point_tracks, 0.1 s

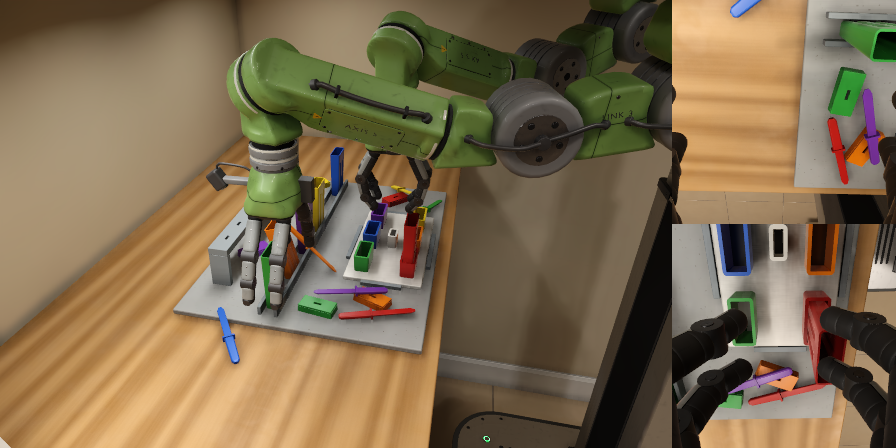R 97 -43 907, 2 87 49, 97 9 -20, 43, tips 18 -29 146, 18 30 146, -18 30 147, -18 -30 147. L -75 56 733, 1 87 49, 24 -48 85, 126, tips 18 74 147, 18 -74 147, -18 -74 147, -18 74 147. Base. Camera 549, 0 -87 -49
0: (394.6, 130.3, 0.848)
1: (373.6, 196.3, 0.914)
2: (410.8, 199.4, 0.901)
3: (0.018, -0.029, 0.146)
4: (0.018, 0.030, 0.146)
5: (-0.018, 0.030, 0.147)
6: (-0.018, -0.030, 0.147)
10: (275.1, 184.5, 0.674)
11: (296.2, 237.2, 0.794)
12: (261.5, 295.5, 0.671)
13: (0.018, 0.074, 0.147)
14: (0.018, -0.074, 0.147)
15: (-0.018, -0.074, 0.147)
16: (-0.018, 0.074, 0.147)
base: (0.000, 0.000, 0.000)

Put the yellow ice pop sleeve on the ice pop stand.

0: (366.4, 120.1, 0.884)
1: (348.1, 184.2, 0.950)
2: (383.6, 187.2, 0.937)
3: (0.018, -0.030, 0.146)
10: (274.5, 184.6, 0.674)
11: (295.8, 237.4, 0.795)
12: (261.1, 295.5, 0.671)
